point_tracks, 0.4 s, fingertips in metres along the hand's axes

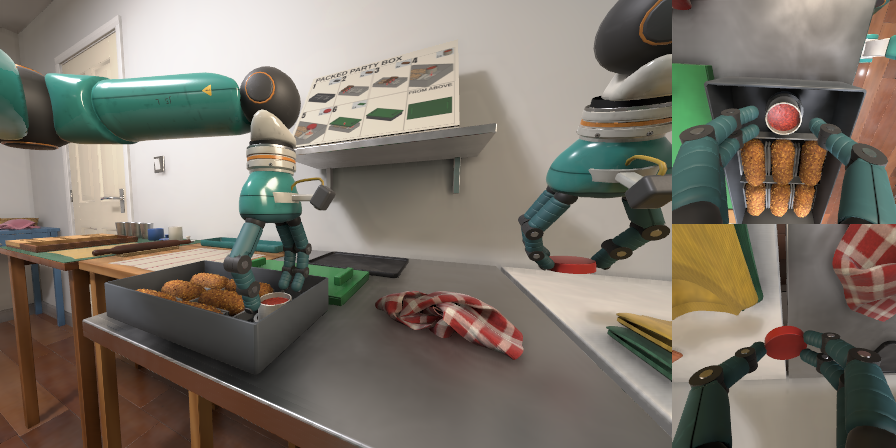R 304 41 288, 18 87 46, -91 -2 40, 38, tips 0 -28 145, 12 29 146, -12 26 147. L -81 83 292, -1 100 7, -41 6 -91, 56, tips 0 37 146, 12 -36 146, -12 -36 147. Base. Head 24 4. Camera 157, 0 -100 -7
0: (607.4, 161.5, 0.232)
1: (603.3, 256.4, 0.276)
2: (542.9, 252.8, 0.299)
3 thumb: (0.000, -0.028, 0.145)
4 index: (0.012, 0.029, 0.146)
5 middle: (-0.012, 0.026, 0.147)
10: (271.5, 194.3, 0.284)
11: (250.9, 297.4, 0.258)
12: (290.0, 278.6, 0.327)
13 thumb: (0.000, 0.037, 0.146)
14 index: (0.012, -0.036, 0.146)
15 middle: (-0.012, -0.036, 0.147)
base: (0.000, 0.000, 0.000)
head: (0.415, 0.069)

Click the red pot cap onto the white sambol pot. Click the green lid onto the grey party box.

0: (584.1, 157.8, 0.228)
1: (560.3, 254.0, 0.282)
2: (521.7, 252.6, 0.289)
3 thumb: (0.000, -0.012, 0.141)
4 index: (0.012, 0.012, 0.141)
5 middle: (-0.012, 0.012, 0.143)
10: (264.0, 158.7, 0.304)
11: (251.8, 251.6, 0.277)
12: (280.6, 241.8, 0.350)
14 index: (0.012, -0.036, 0.147)
